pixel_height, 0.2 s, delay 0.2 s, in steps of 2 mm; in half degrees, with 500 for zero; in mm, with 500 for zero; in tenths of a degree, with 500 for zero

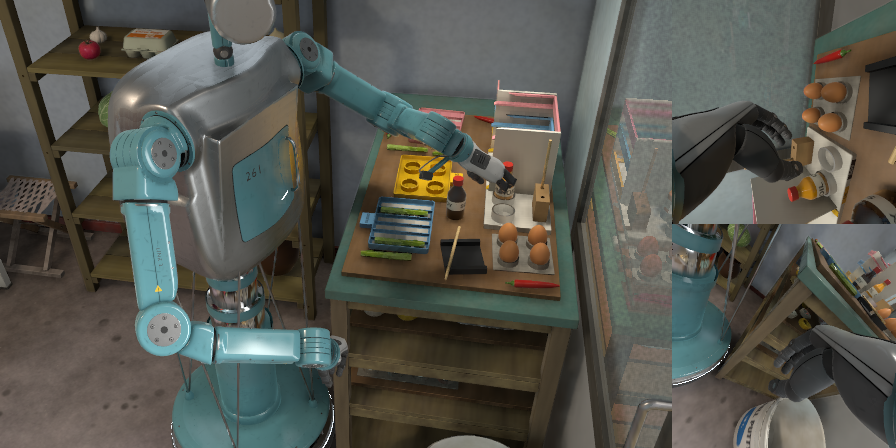R -38 1153 1014, 0 100 0, 42 0 91, 19, tips 15 30 124, 24 64 125, 6 64 126. L 336 879 1342, 31 77 55, -86 -2 51, 37, tips 15 -21 125, 24 -73 126, 7 -73 126. Base. Camera 1836, -2 59 81, 100 3 0

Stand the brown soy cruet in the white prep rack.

R331375342500500500501t500500500i500500500m500500500 L465164483458501523500t500500500i500500500m500500500
